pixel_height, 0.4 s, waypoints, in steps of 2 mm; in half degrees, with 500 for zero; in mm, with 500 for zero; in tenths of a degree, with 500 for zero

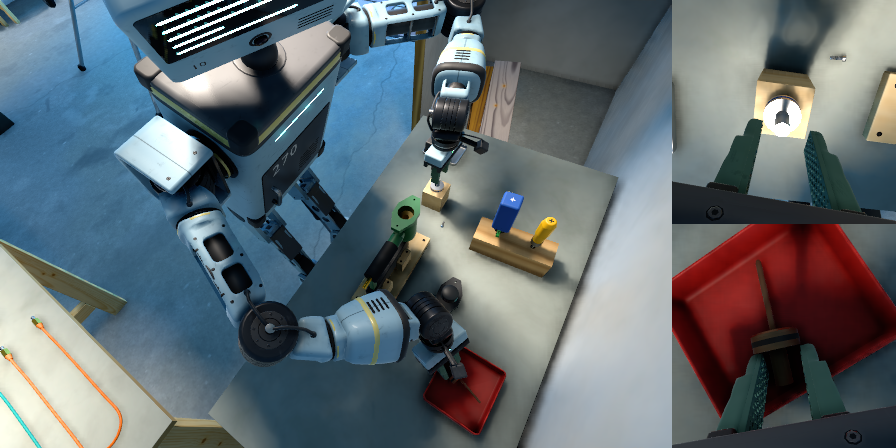R 128 880 125, 25 91 -34, -82 2 -57, 28. L 167 775 604, -1 100 0, -63 0 -78, 36. Base. Camera 1673, -13 85 51, 99 15 0

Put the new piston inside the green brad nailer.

R449367396500500500500 L437179434500500499500
